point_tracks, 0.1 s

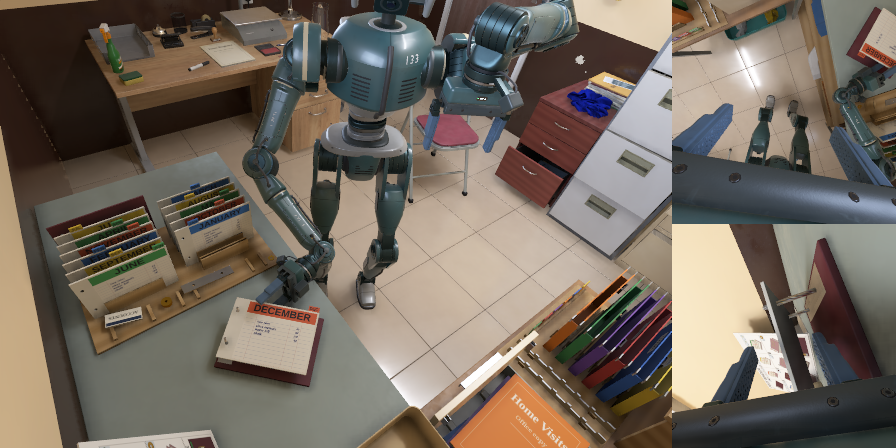R -175 204 921, -65 58 -49, 4 67 74, 62. L 236 -155 722, -8 68 73, -100 -3 -8, 110. Base. Camera 889, 8 -68 -73
0: (298.0, 274.4, 0.980)
1: (260.6, 296.9, 0.891)
2: (266.8, 314.0, 0.952)
10: (479.5, 83.2, 0.635)
11: (424.2, 141.0, 0.717)
12: (489.5, 144.1, 0.727)
base: (0.000, 0.000, 0.000)

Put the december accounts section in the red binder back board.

0: (298.0, 274.3, 0.980)
1: (259.7, 294.5, 0.883)
2: (267.5, 316.0, 0.960)
10: (479.4, 83.3, 0.635)
11: (424.2, 141.1, 0.717)
12: (489.5, 144.2, 0.728)
